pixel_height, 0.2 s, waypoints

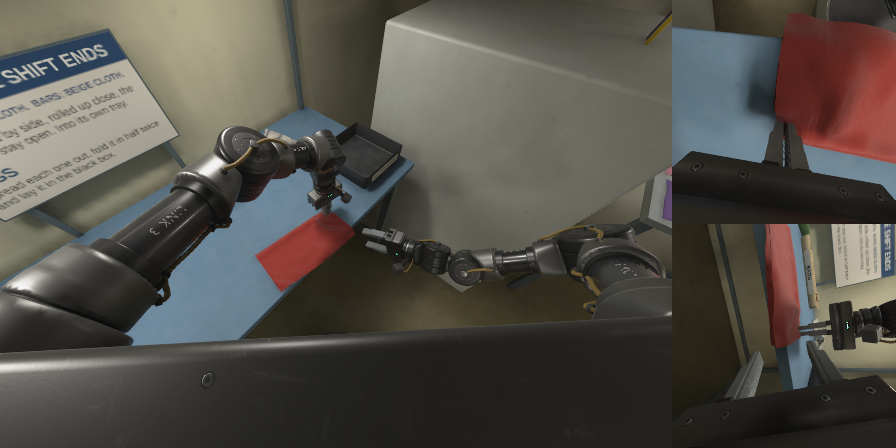R 106 647 359, -83 31 47, -27 -95 15, 61. L -34 657 478, 1 100 0, -76 1 -65, 4. Base. Head -3 57. Camera 672, 0 84 54, 100 0 0

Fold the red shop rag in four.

R367237024500500500500 L325211010499500500503 B500500500
